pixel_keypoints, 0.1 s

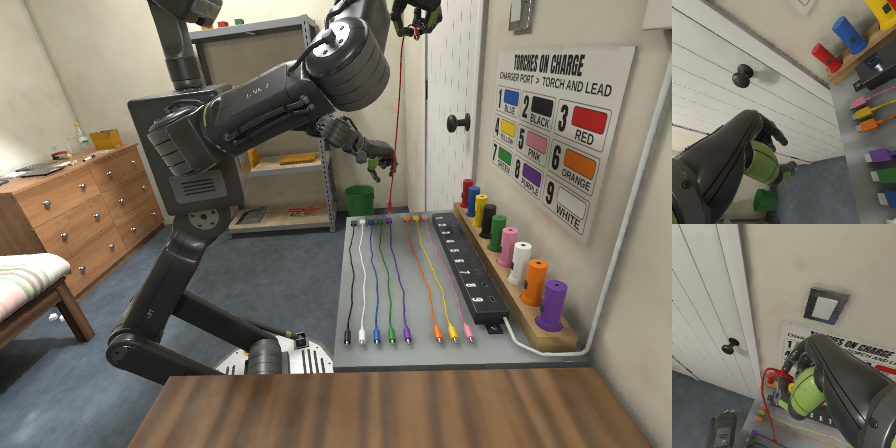R 170 -392 703, 14 54 83, 99 -6 -13, 1, tips 17 34 106, 19 56 108, 6 45 64, -10 43 57, -22 42 51. L 146 -145 1003, 23 64 74, -90 42 -9, 15, tips 15 -25 125, 15 -68 125, 6 -43 74, -10 -40 66, -22 -39 59. Base. Camera 1241, -11 -89 -44

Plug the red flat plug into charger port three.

R592130520583219517590218518t500503498i501495497m500500500r500500500l500500500 L542376500546431491552425492t500500500i500500500m499500500r500500500l500500499 B500500500
